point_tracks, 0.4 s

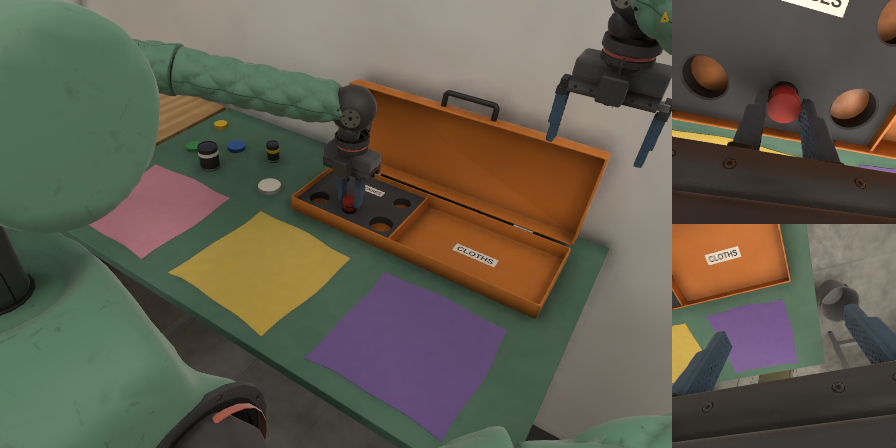R 369 -114 744, -1 78 63, 82 37 -44, 110. L 31 -56 1119, -1 77 63, 82 37 -44, 30. Camera 714, 1 -78 -63
0: (624.8, 60.7, 0.669)
1: (548.7, 129.7, 0.773)
2: (643.8, 157.2, 0.716)
10: (351.0, 148.0, 1.043)
11: (359.3, 200.8, 1.108)
12: (339.6, 192.6, 1.130)

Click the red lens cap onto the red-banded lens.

0: (624.8, 60.7, 0.670)
1: (548.8, 129.7, 0.773)
2: (643.9, 157.1, 0.716)
10: (350.9, 151.2, 1.048)
11: (357.8, 203.0, 1.114)
12: (341.0, 196.1, 1.133)
